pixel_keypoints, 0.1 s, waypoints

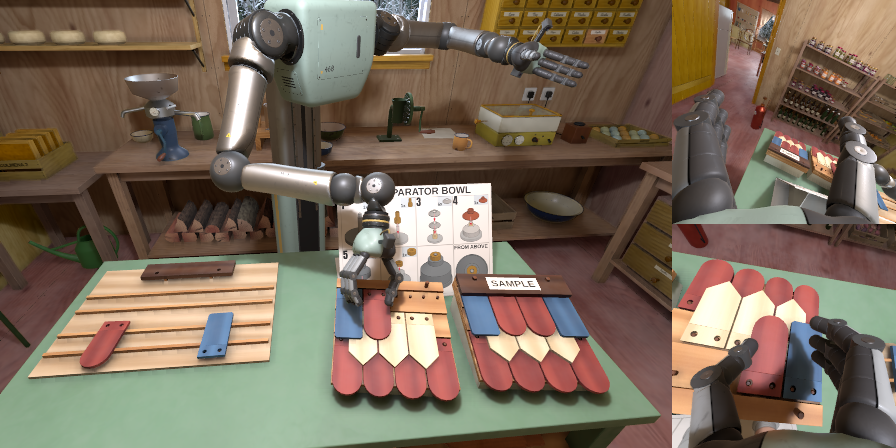R 75 156 709, -7 99 -12, -95 -10 -28, 60, tips 0 -40 145, 23 37 146, 0 37 146, -23 41 147. L 551 -397 838, 20 58 -79, -93 -15 -34, 126, tips 0 76 145, 23 -74 147, 0 -74 147, -23 -74 147. Base. Camera 654, 0 -84 -54

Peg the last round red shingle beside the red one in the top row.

R491519488506605488467603486t500499500i500501500m500501500r500498500 L687249500696249500737276500i500500500m500500500r500500500 B499499500
